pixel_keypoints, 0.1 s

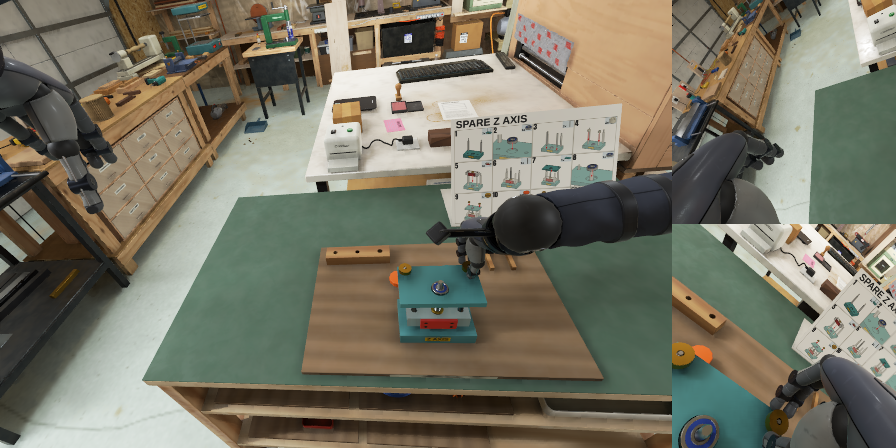R 255 77 597, 14 75 65, 6 -66 75, 20, tips 17 28 124, 24 63 126, 7 64 125, -11 43 56, -22 42 51. L -265 -54 349, 13 75 64, 44 54 -72, 96, tips 15 12 123, 21 -106 124, 4 -106 125, -13 -107 122, -28 -104 102. Base. Camera 646, -13 -75 -64

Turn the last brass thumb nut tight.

R643486498640570494624546501t499496500i500503500m500504500r500500500l501499501 L177250498256464499268397499 B500500500
